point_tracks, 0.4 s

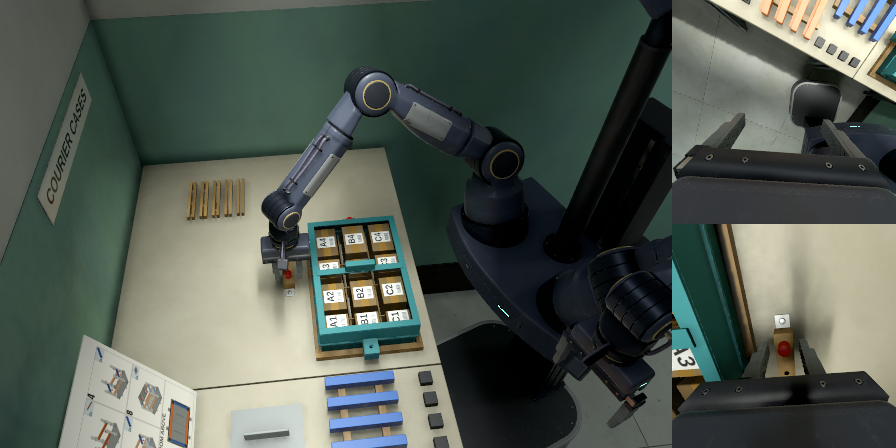R -117 121 1375, 0 67 74, -99 8 -8, 42. L 394 255 882, 1 67 74, -45 -66 61, 110. Base. Camera 1135, 0 -67 -74
0: (283.9, 240.6, 1.286)
1: (299.9, 271.4, 1.377)
2: (274.4, 273.7, 1.373)
10: (613.9, 346.5, 0.793)
11: (557.9, 352.5, 0.921)
12: (617.4, 421.9, 0.842)
base: (0.000, 0.000, 0.000)

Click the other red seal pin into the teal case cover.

0: (283.5, 240.2, 1.286)
1: (291.4, 271.8, 1.375)
2: (282.3, 272.6, 1.374)
10: (614.0, 346.4, 0.793)
11: (557.9, 352.5, 0.921)
12: (617.4, 421.8, 0.842)
